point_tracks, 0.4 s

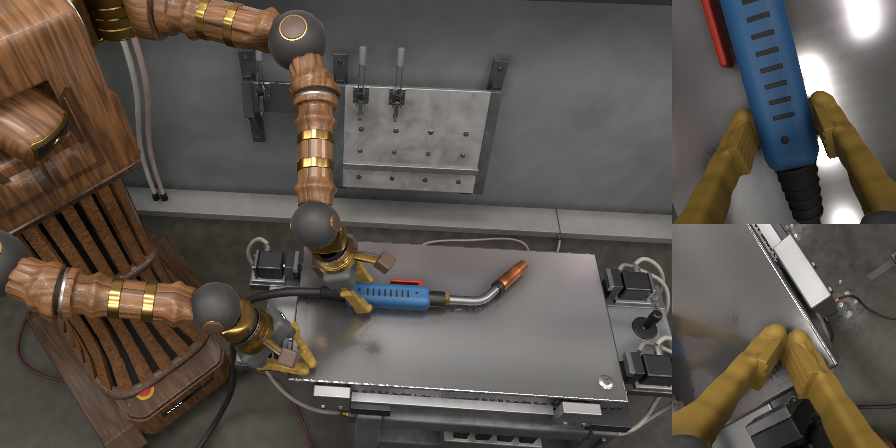R -52 227 962, 57 52 64, -69 72 3, 0. L 46 119 1029, 37 57 74, -8 81 -58, 39. Camera 931, -1 -59 -81
0: (255.4, 332.3, 0.886)
1: (307.6, 357.5, 0.962)
2: (299.1, 366.2, 0.963)
10: (336.3, 255.1, 0.941)
11: (360.6, 306.2, 1.012)
12: (362.3, 276.7, 1.046)

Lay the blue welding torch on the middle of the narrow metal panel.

0: (255.8, 333.8, 0.889)
1: (307.8, 358.8, 0.965)
2: (299.2, 367.6, 0.966)
10: (336.5, 248.8, 0.923)
11: (361.5, 296.9, 0.999)
12: (362.7, 275.6, 1.024)
